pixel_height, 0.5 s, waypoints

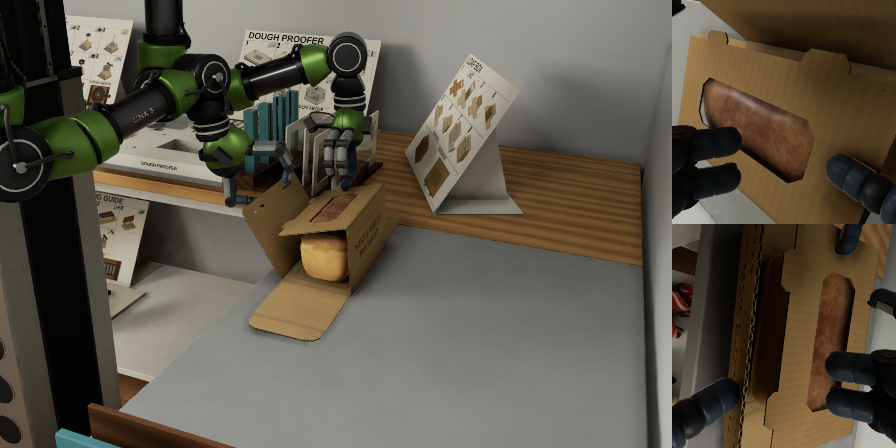R -90 426 1118, 76 65 0, 65 -76 0, 47, tips 0 -33 129, 12 31 130, -12 31 131. L 18 425 1165, -11 76 -64, 25 64 72, 46, tips 0 32 130, 12 -31 131, -12 -31 130. Base. Camera 548, 1 40 92, 100 -2 0

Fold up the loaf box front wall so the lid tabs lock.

R266200105500500500498t500502500i500500500m500501500 L353177139500500500501t500501500i500500500m500500500 B500500500
